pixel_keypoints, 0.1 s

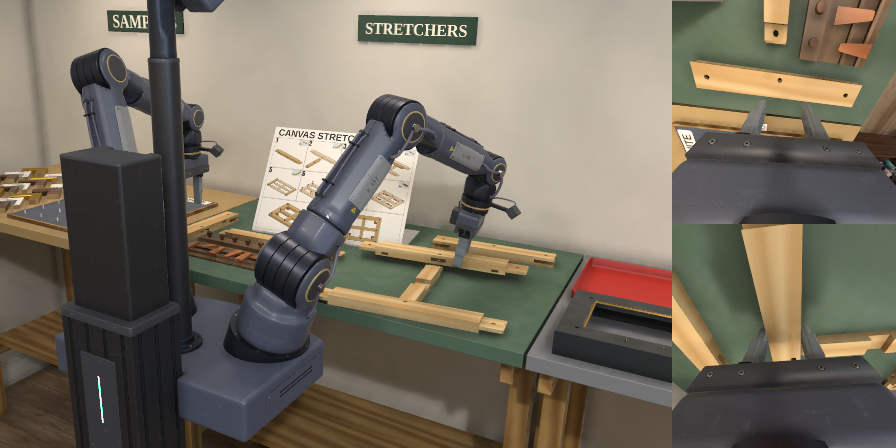R 290 78 1542, -19 92 35, -38 26 -89, 45. L -384 -59 1747, -2 95 30, -44 26 -86, 50. Base. Camera 560, 2 -95 -30

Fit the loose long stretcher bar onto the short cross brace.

R635485502624550499620561505 L353399500346470500363461500 B500500500
